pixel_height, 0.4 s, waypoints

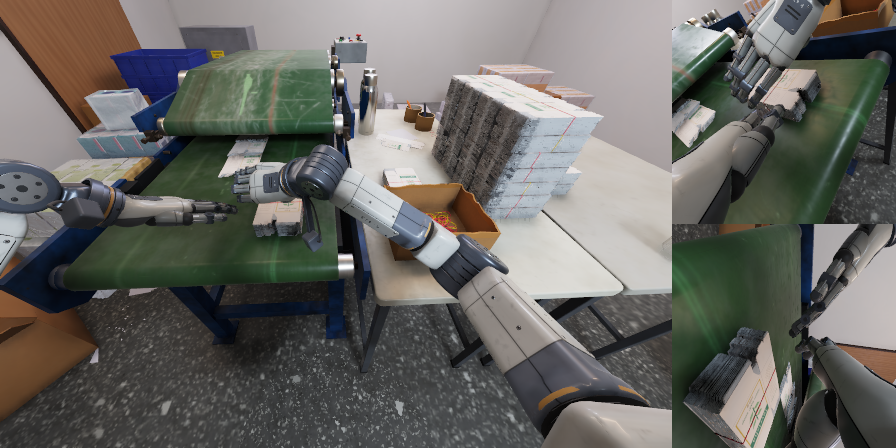R -130 308 415, -3 65 76, -100 0 -4, 96, tips 15 -36 106, 21 130 107, 4 130 108, -13 131 105, -31 124 85. L -273 336 283, 14 99 -7, -52 1 -85, 30, tips 56 -104 74, 27 -144 97, 5 -154 102, -18 -145 97, -40 -123 85. Camera 376, 0 69 72, 100 0 0

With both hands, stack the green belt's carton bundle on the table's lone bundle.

R280205038501499499500t500515512i500479516m500479516r500478516l503479518 L206257007500499499501t500500500m500500500r500501501l500500500
